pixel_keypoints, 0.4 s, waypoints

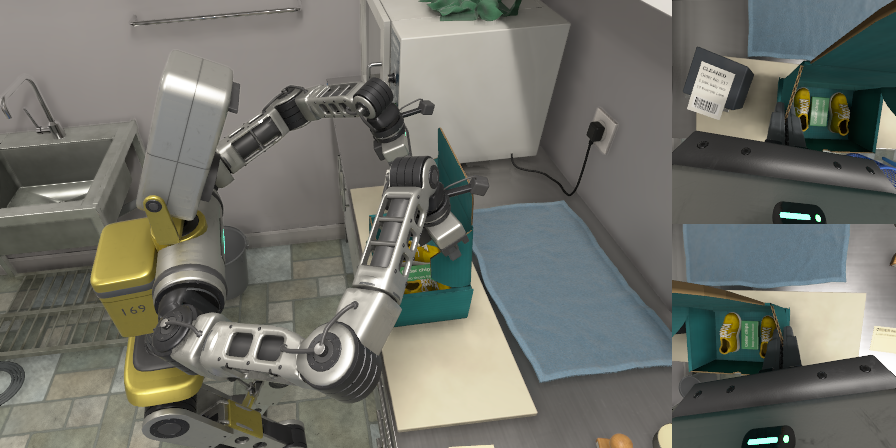R 209 48 857, 45 57 69, 34 60 -72, 2. L 170 -105 1040, 47 65 59, -3 69 -73, 2. Base. Camera 1746, -6 -75 -66

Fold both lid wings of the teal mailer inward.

R576479532604534514607543519 L546381489574438495572432491
